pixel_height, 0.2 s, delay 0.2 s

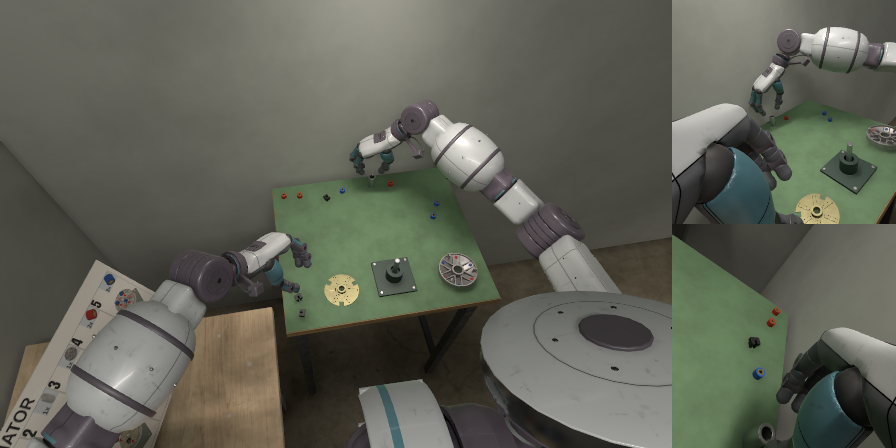R 113 944 891, 1 99 14, -100 0 6, 42, tips 22 27 153, 30 89 154, 6 89 155. L -86 802 435, 44 90 -2, -30 13 -95, 40, tips 22 -28 153, 29 -88 155, 5 -88 155. Base. Camera 1029, 0 81 58, 100 0 0

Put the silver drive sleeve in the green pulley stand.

R371172069500500500500t500500500i500500500m500499500 L297273227500500500501t500501500m500500500 B500500500
